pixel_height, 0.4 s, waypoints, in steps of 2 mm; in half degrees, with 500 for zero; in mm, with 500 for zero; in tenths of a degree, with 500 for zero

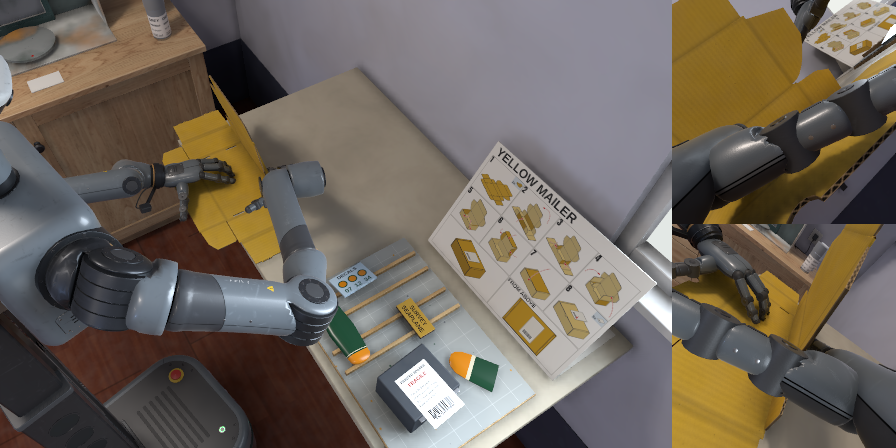R -111 1112 868, 2 100 -2, -37 3 93, 96, tips 123 0 31, 34 148 89, 6 153 101, -22 145 96. L -326 1190 980, 52 84 17, -80 55 -24, 92, tips 124 -2 32, 29 -110 122, 6 -111 124, -18 -108 121. Base. Camera 2019, 0 81 59, 100 0 0

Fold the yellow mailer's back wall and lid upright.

R278204461468500487500t500500500i499489513m500500500r500502497 L212192408498501505484t500501499i499508503m500514502r500503502 B500500500
